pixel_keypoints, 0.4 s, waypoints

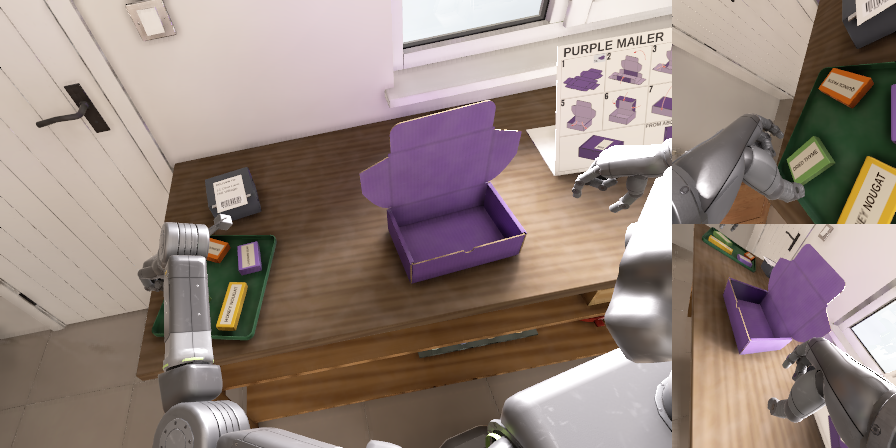R 499 -47 776, 3 58 81, -84 -42 34, 33, tips 15 14 124, 15 80 125, 6 44 74, -10 40 66, -21 39 60. L -335 141 860, -1 79 62, 82 36 -44, 53, tips 15 0 125, 15 -93 125, 7 -44 74, -10 -41 66, -22 -39 59. Base. Camera 770, -14 -64 -75

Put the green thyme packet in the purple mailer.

R792394499771470500744455498t500501501i500500500m500500500r500500500l500500500 L331537509357613505332590508t500500500i500500500m500500500r500500499l501500499 B500500500
